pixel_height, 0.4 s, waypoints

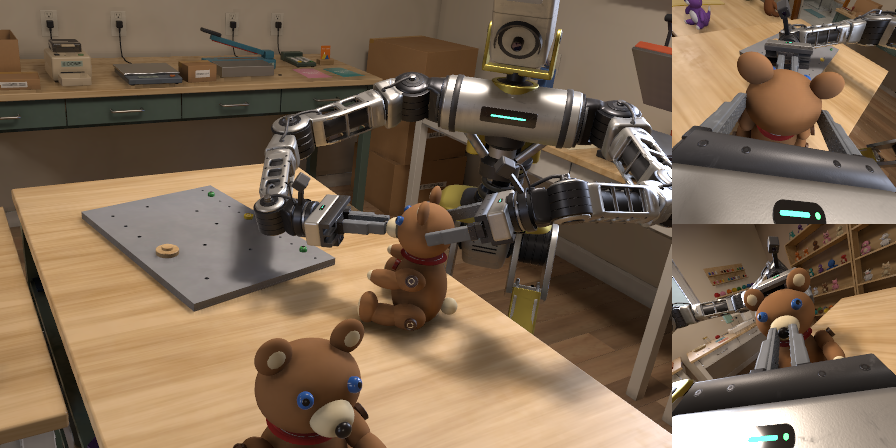R 116 473 1090, 93 -14 -35, -33 14 -93, 15. L 214 453 1052, -84 42 33, 37 0 93, 99. Base. Camera 625, 3 40 92, 100 -8 0

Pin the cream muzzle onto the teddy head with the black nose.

R389224154500500500485 L431224172500500500490 B500500500
